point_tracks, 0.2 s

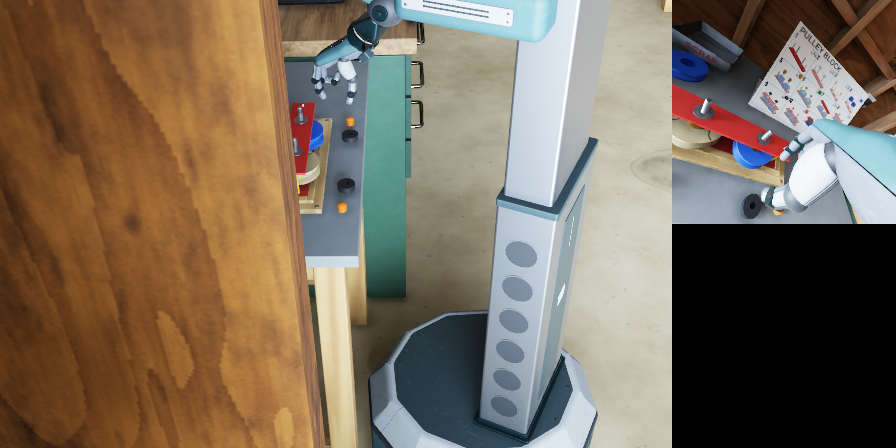R -1 -264 1692, 6 77 64, -90 -23 37, 28, tips 15 17 124, 15 76 125, 6 44 74. Base. Camera 1847, -6 -77 -63
0: (330.9, 41.6, 1.616)
1: (345.3, 96.7, 1.683)
2: (324.2, 92.7, 1.701)
3: (0.015, 0.017, 0.124)
4: (0.015, 0.076, 0.125)
5: (0.006, 0.044, 0.074)
base: (0.000, 0.000, 0.000)

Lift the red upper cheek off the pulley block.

0: (313.9, 44.3, 1.587)
1: (330.4, 98.5, 1.660)
2: (307.7, 96.3, 1.672)
